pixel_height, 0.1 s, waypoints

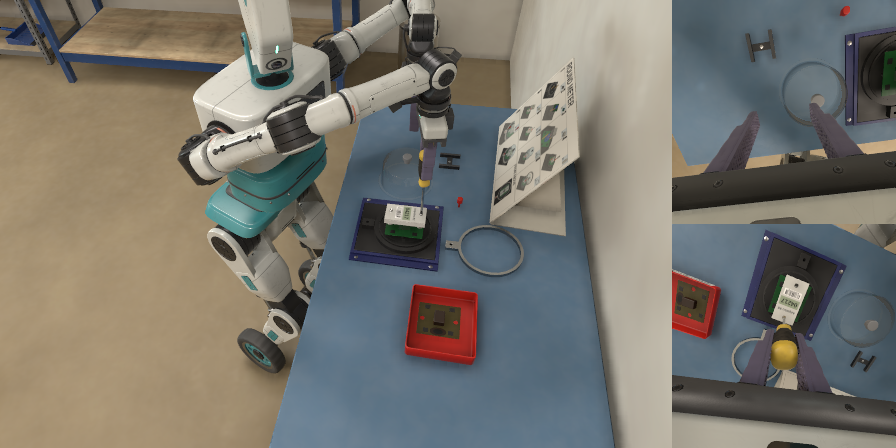R 168 821 893, 0 100 0, -2 0 100, 29. L 176 876 1161, 0 100 0, -21 0 -98, 73. Base. Camera 1057, -4 75 67, 100 5 0

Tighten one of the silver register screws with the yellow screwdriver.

R425169232500533500471 L415117180500499501500 B500500500
